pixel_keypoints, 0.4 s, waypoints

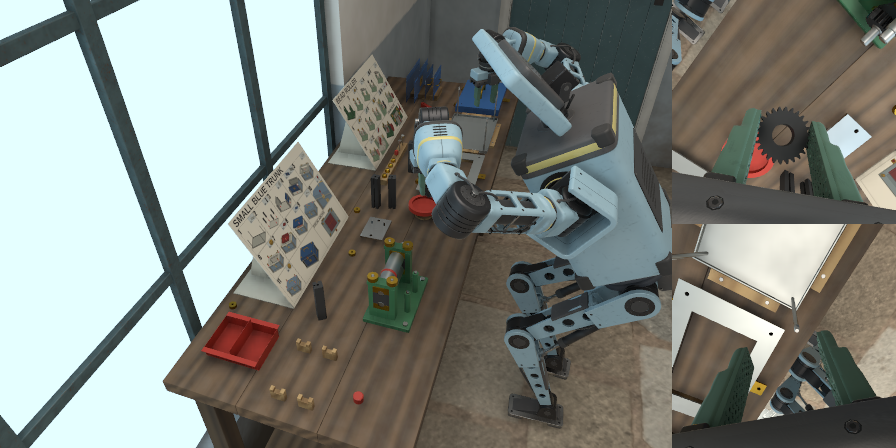R 527 -436 1897, 7 78 62, 94 -25 22, 52. L 262 -96 1477, 8 78 62, -99 14 -6, 37. Base. Camera 1083, -7 -78 -62

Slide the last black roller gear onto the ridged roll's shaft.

R650267500 L595390500585449500601445499 B500444499
